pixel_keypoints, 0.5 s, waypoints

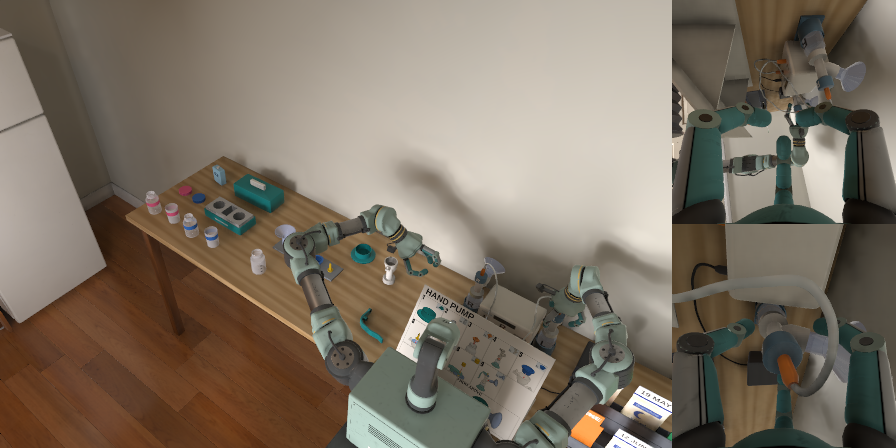R 702 296 1639, 1 59 81, 85 -43 30, 75, tips 0 -46 146, 40 22 147, -40 23 146. L 309 139 1659, 70 66 26, 16 -50 85, 31, tips 0 24 133, 20 -12 133, -20 -12 133. Base. Camera 1468, 1 -75 -67

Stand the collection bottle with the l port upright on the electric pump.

R733607494709643496730625493t500501500i500500500m500500500 L570527500594555502594571497t500500500i500500500m499500500 B500500500
